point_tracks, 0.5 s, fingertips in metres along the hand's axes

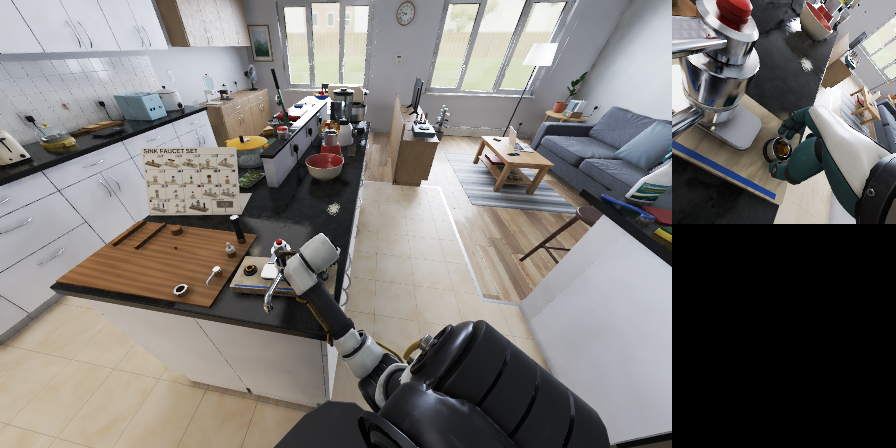R -45 152 722, 0 78 63, 6 -62 78, 46, tips 15 16 124, 24 77 126, 6 78 125, -10 40 66, -22 39 60. Base. Head -42 38. Camera 624, 0 -78 -63
0: (319.4, 243.1, 0.647)
1: (319.9, 278.5, 0.696)
2: (322.1, 262.2, 0.747)
3 thumb: (0.015, 0.016, 0.124)
4 index: (0.024, 0.077, 0.126)
5 middle: (0.006, 0.078, 0.125)
6 ring: (-0.010, 0.040, 0.066)
7 little: (-0.022, 0.039, 0.060)
base: (0.000, 0.000, 0.000)
head: (-0.733, 0.671)

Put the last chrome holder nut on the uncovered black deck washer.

0: (318.2, 234.4, 0.632)
1: (318.9, 271.9, 0.679)
2: (321.0, 254.5, 0.735)
3 thumb: (0.015, 0.013, 0.124)
4 index: (0.023, 0.080, 0.126)
5 middle: (0.007, 0.081, 0.125)
6 ring: (-0.010, 0.040, 0.065)
7 little: (-0.021, 0.039, 0.060)
